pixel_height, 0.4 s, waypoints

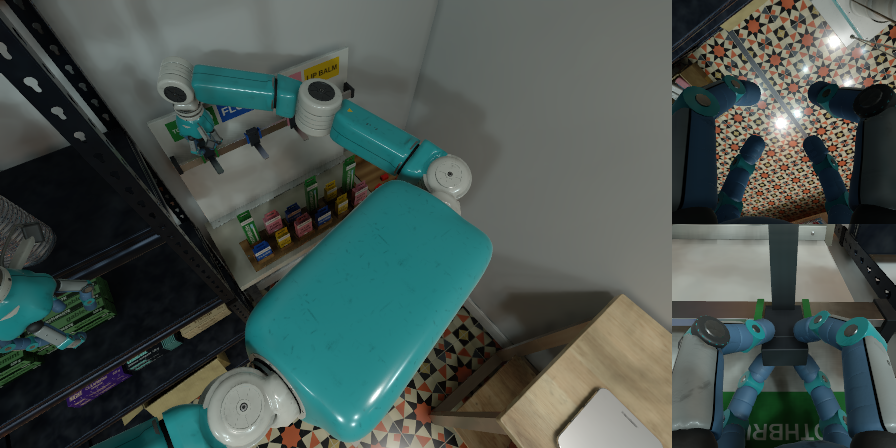R -342 606 608, -12 98 16, -98 -14 15, 24, tips 0 -18 122, 18 0 121, 0 19 122, -19 0 122. L -380 460 111, -1 100 0, 67 0 75, 48, tips 0 31 123, 30 0 124, 0 -30 124, -30 0 124. Base. Camera 976, 1 86 52, 100 -1 0

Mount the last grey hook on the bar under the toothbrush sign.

R206150347500500500485t500504498i492498496m501495498r506498498 L065320516500500500501t500500500i500500500m500500500r500500500 B500500500
